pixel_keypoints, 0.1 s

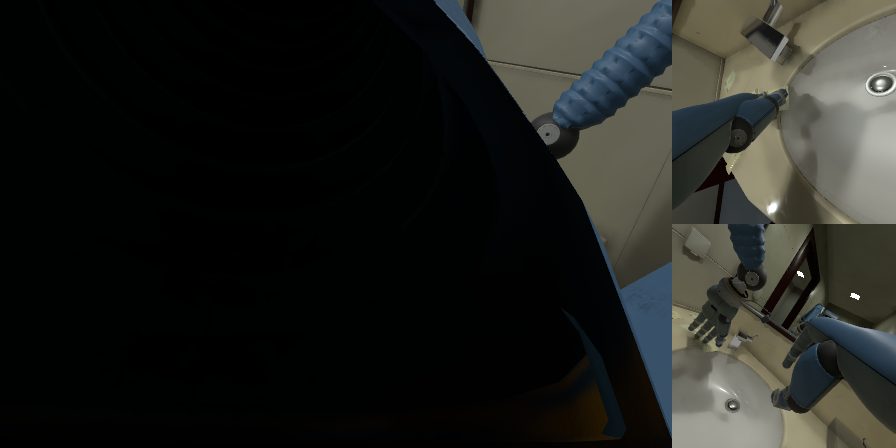R 130 -87 815, -45 54 71, -72 -69 7, 33, tips 26 34 198, 27 116 199, 11 70 119, -19 65 107. L -135 133 752, 25 96 11, 89 -18 -43, 45, tips 92 -165 118, 46 -229 154, 8 -244 163, -30 -231 155. Camera 557, -4 -84 -54

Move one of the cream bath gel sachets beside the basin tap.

R590386500566455500547427500t500500500i500500500m500500500r500501500 L420517498448596495425602493t500500501i501503504m500500500r500501500
